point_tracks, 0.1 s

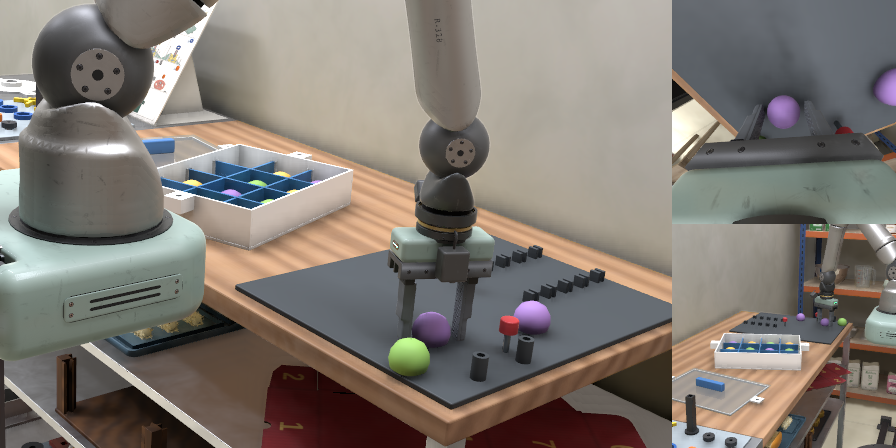R 112 124 1183, -8 95 31, 96 -1 28, 58. Base. Camera 499, 8 -95 -31
0: (442.5, 232.0, 1.146)
1: (399.6, 329.9, 1.172)
2: (461.2, 327.3, 1.194)
base: (0.000, 0.000, 0.000)

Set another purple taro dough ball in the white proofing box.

0: (442.7, 231.2, 1.146)
1: (400.9, 329.0, 1.173)
2: (460.2, 326.6, 1.194)
